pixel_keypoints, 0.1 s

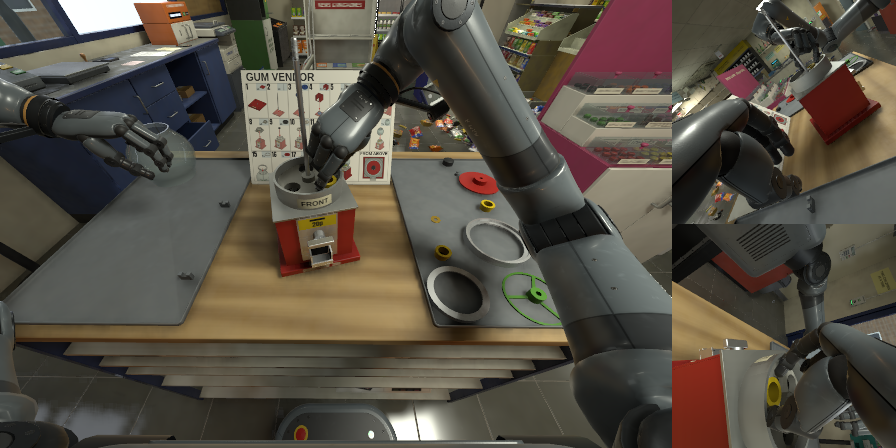R -17 -86 388, -41 49 77, -55 54 -64, 21, tips 16 20 123, 26 71 125, 6 45 64, -14 43 57. L -363 -112 447, 40 58 71, -89 42 16, 23, tips 17 -27 124, 25 -66 124, 6 -67 124, -13 -40 66. Base. Head 0 46. Camera 410, 0 -70 -72

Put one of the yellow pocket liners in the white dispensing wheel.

R523335501497417506481432495t501495500i501504500m500498508r500497507 L247332500310424501328407499i500500500r500500500 B500500500
